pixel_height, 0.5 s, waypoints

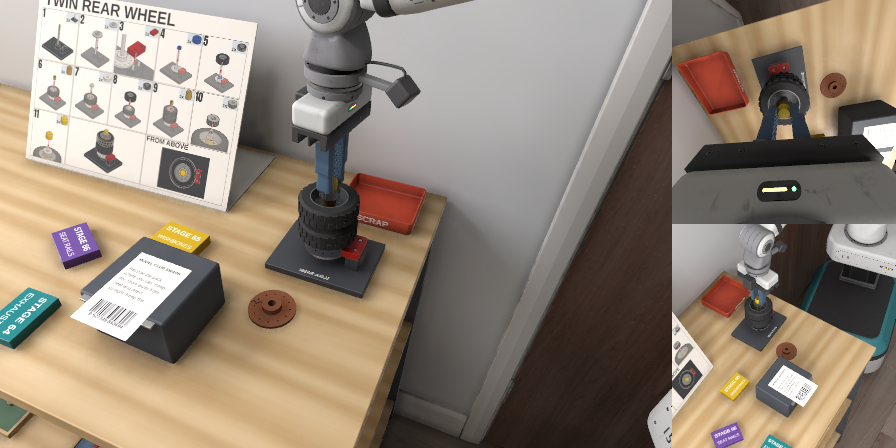R 8 345 515, 0 100 0, -49 0 -87, 19. Camera 492, 3 63 77, 100 -4 0

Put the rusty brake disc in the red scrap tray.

R330174151500500501512
